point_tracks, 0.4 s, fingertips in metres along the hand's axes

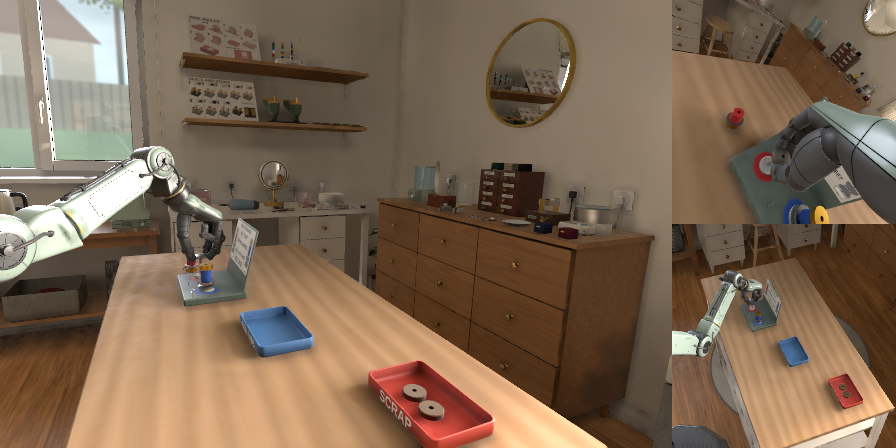R -347 76 1017, -2 98 18, 58 -13 80, 26, tips 20 34 149, 31 80 150, 7 79 149, -13 51 67. Base. Camera 345, 2 -98 -18
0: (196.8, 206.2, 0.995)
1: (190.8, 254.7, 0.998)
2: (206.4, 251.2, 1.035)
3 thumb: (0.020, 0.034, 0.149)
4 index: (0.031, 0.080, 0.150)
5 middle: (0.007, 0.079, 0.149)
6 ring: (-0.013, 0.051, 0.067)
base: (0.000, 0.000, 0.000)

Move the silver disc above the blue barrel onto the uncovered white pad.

0: (197.1, 211.8, 0.998)
1: (193.6, 259.6, 1.007)
2: (204.3, 257.0, 1.032)
3 thumb: (0.021, 0.044, 0.147)
4 index: (0.030, 0.074, 0.149)
5 middle: (0.008, 0.074, 0.148)
